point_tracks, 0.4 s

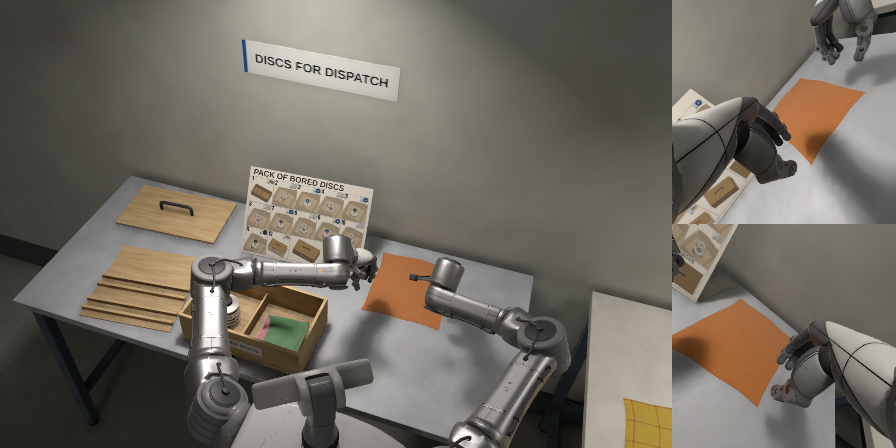R 298 206 1840, -2 73 68, 25 -66 71, 34, tips 14 26 134, 25 76 136, 6 76 136, -12 76 131. L 80 174 1859, -2 74 67, -64 51 -58, 33, tips 15 -26 134, 25 -75 135, 7 -75 135, -11 -76 131. Base. Camera 1539, 2 -73 -68
0: (441.1, 264.7, 1.758)
1: (434.4, 299.2, 1.821)
2: (436.9, 285.8, 1.859)
3: (0.014, 0.026, 0.134)
4: (0.025, 0.076, 0.136)
5: (0.006, 0.076, 0.136)
6: (-0.012, 0.076, 0.131)
10: (364.1, 252.8, 1.778)
11: (356.4, 286.1, 1.844)
12: (367.2, 276.3, 1.874)
13: (0.015, -0.026, 0.134)
14: (0.025, -0.075, 0.135)
15: (0.007, -0.075, 0.135)
16: (-0.011, -0.076, 0.131)
base: (0.000, 0.000, 0.000)

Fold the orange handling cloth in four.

0: (441.3, 264.7, 1.758)
1: (434.6, 299.2, 1.821)
2: (437.1, 285.8, 1.859)
3: (0.015, 0.026, 0.134)
10: (375.1, 249.3, 1.798)
11: (369.1, 283.1, 1.862)
12: (375.8, 271.5, 1.897)
13: (0.014, -0.026, 0.134)
